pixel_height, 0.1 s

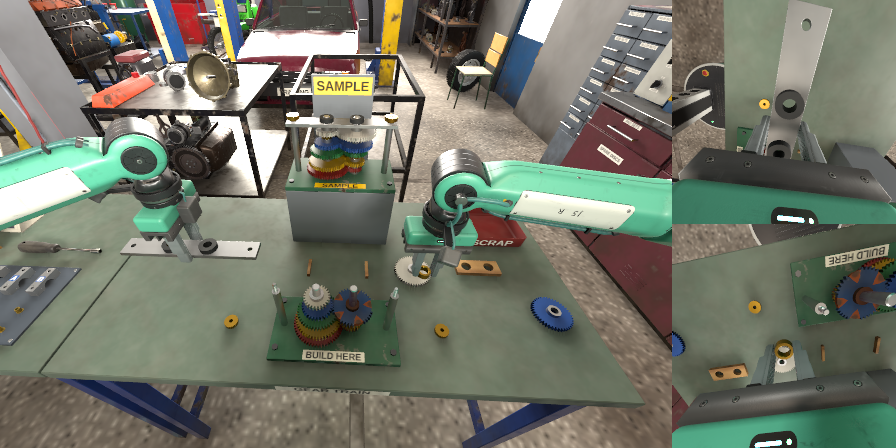R 175 429 329, 0 100 0, -100 0 4, 25. L -284 394 357, 0 100 0, 4 0 100, 39. Base. Camera 603, 0 68 73, 100 0 0

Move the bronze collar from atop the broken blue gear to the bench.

R430278130500500500475 L189245209500500500490 B500500500
